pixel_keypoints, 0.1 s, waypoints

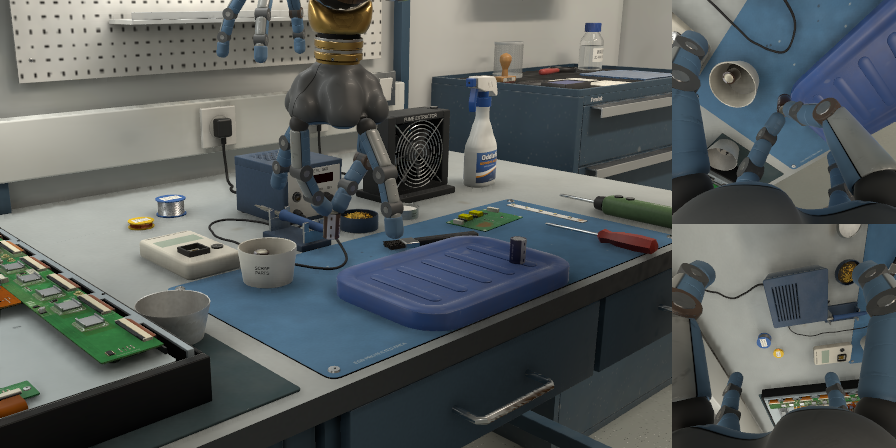R -95 -307 1364, 1 96 28, -24 27 -93, 195, tips 0 -110 179, 109 0 179, 0 109 179, -109 0 179. L -5 -29 1010, -4 94 33, 76 -18 62, 2, tips 0 12 178, 116 0 177, 1 -10 178, -115 0 177. Camera 1168, -1 -96 -27

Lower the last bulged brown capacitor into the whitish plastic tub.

R443137500463232500426242500 L440334513444466511432469514t500492496i500500500m499511493r500500500
